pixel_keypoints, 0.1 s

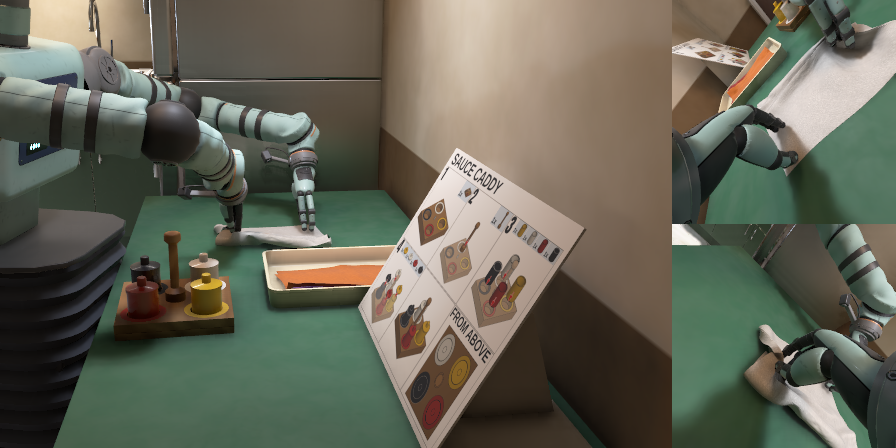R -209 16 1498, -1 90 44, 10 -44 89, 0, tips 17 47 99, 18 71 107, 4 35 103. L -74 -9 1612, -1 96 30, -24 -29 93, 46, tips 11 -29 104, 18 -85 105, 3 -90 105. Base. Camera 483, 1 -96 -29

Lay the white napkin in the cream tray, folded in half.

R394429500t498501499i500500500m499499499 L466413500463485502469500498t499500500i500496499m500500500 B500500500
